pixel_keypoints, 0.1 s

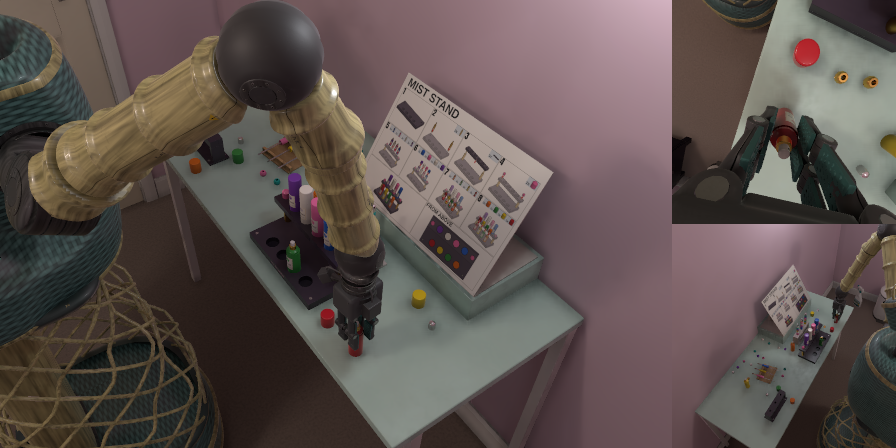R 39 209 1269, 0 71 71, 77 -45 45, 27. Base. Camera 1901, 0 -70 -71

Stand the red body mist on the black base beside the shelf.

R520594495515657500523648491 B500500500
